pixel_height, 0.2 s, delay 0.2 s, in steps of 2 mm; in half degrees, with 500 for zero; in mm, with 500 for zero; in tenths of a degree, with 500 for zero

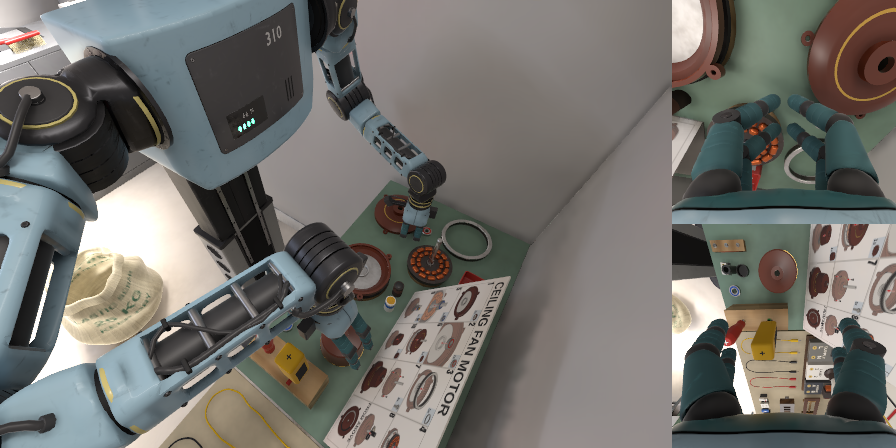R -22 512 172, -1 100 1, 80 1 -60, 112, tips 19 -66 131, 19 66 131, -19 66 131, -19 -66 131. L 205 733 525, 1 100 0, 34 0 94, 6, tips 19 11 131, 19 -11 131, -19 -11 131, -19 11 131. Base. Camera 1583, -2 79 61, 100 2 0

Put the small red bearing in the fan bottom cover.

R327328536t500500500i500500500m500500500r500500500 L418227422500519500517t500509500i500491500m500490500r500509500 B500500500
